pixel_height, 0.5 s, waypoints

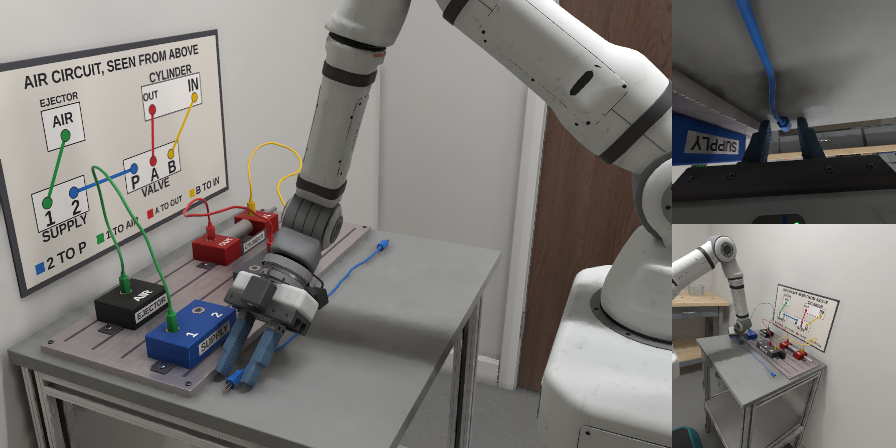R -127 480 703, -41 67 -62, 83 0 -56, 32. Base. Camera 495, 0 37 93, 100 1 0

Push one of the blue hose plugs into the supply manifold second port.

R237371013500500499468 B500500500
